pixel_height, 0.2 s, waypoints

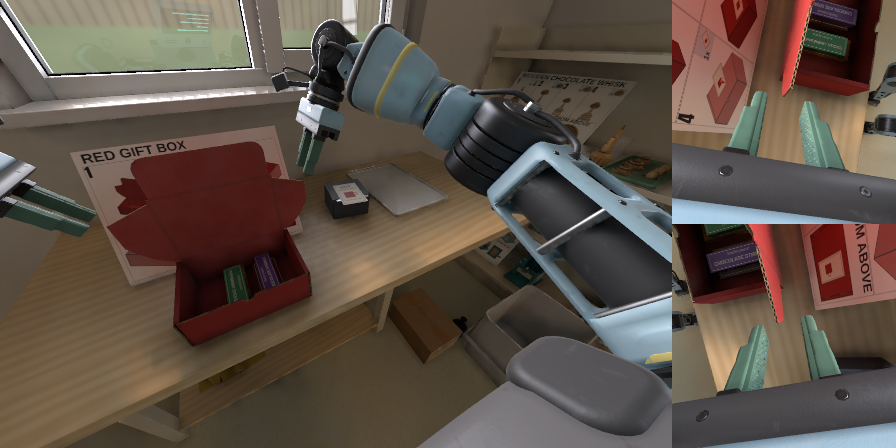R -67 207 460, -33 93 -17, -46 0 89, 31. L -410 222 282, 51 82 26, 46 0 -89, 31. Base. Head -25 39. Camera 439, 0 63 78, 100 0 0

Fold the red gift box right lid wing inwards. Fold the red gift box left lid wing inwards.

R301170219 L093223206 B500500500
